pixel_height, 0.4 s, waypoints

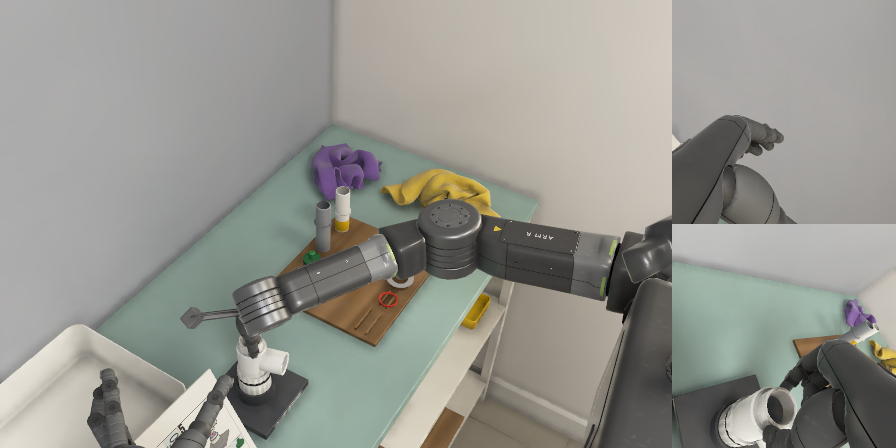R -128 985 810, 0 100 0, -20 0 98, 22, tips 14 21 124, 15 70 125, 7 45 63, -10 42 56, -22 42 51. L -162 622 451, 2 -17 98, 100 1 -2, 96, tips 15 12 123, 21 -106 124, 4 -106 125, -13 -107 122, -28 -104 102. Base. Camera 1142, 1 66 75, 100 -2 0

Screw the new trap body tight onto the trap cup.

R251339157500529499485t503513498i501488498m500500500r499501499l500500499 L165383520500500500500
